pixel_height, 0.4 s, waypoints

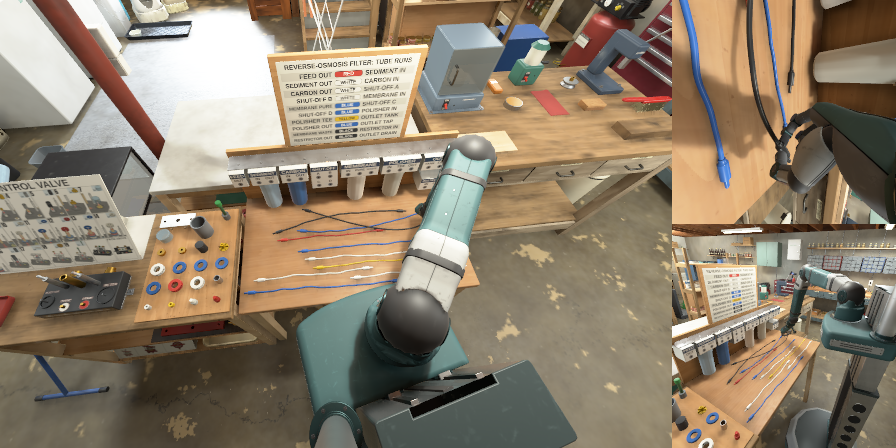R 401 932 599, 64 77 3, -41 30 86, 2, tips 17 33 107, 22 55 109, 6 45 62. Base. Head -18 58. Camera 980, 0 85 53, 100 0 0

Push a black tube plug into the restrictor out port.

R438210071470452479498t502509494i501484489m500500501 B500500500
